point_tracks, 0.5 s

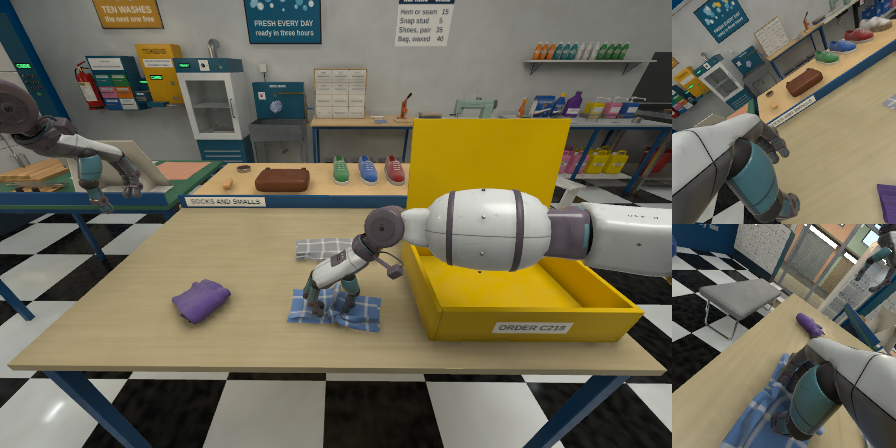R -8 203 624, 0 85 53, -100 0 -1, 43, tips 21 26 153, 34 89 154, 9 89 155. L -521 -63 611, 0 85 52, 0 52 -85, 60, tips 21 -18 153, 34 -98 154, 9 -99 154. Base. Head 0 32. Camera 520, 0 -85 -52
0: (331.6, 269.0, 0.561)
1: (344.6, 305.8, 0.625)
2: (319.0, 306.0, 0.624)
3: (0.021, 0.026, 0.153)
4: (0.034, 0.089, 0.154)
5: (0.009, 0.089, 0.155)
10: (92.8, 146.2, 0.548)
11: (105.0, 204.4, 0.577)
12: (129.3, 189.8, 0.645)
13: (0.021, -0.018, 0.153)
14: (0.034, -0.098, 0.154)
15: (0.009, -0.099, 0.154)
base: (0.000, 0.000, 0.000)
head: (-0.001, 0.550)

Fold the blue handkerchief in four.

0: (331.7, 270.8, 0.563)
1: (341.2, 307.3, 0.627)
2: (322.9, 307.5, 0.626)
3: (0.021, 0.036, 0.154)
4: (0.034, 0.081, 0.154)
5: (0.009, 0.079, 0.155)
10: (93.2, 146.4, 0.549)
11: (105.3, 204.5, 0.577)
12: (129.6, 189.9, 0.646)
head: (-0.003, 0.550)
